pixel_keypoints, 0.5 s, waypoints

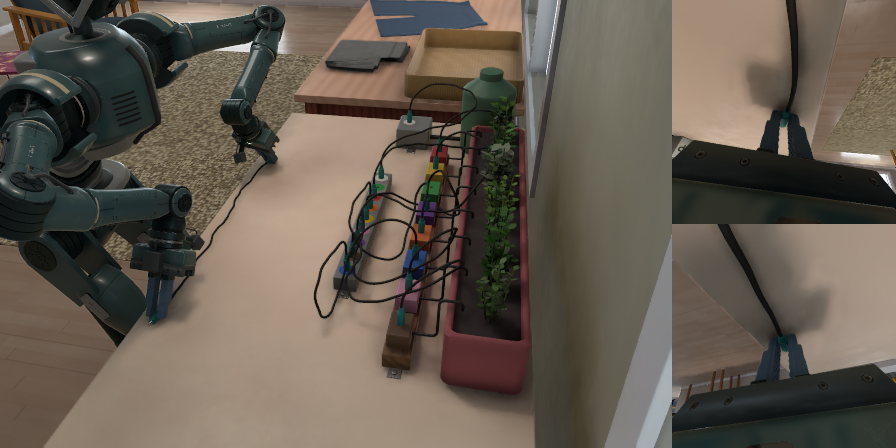R -336 163 1172, -13 99 1, 96 13 -26, 12. L -179 -180 1694, 31 44 84, -85 -28 45, 12. Base. Camera 780, -3 -84 -54

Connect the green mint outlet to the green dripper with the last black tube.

R347457488344549508352551508 L426320459439372452445373456 B500500500
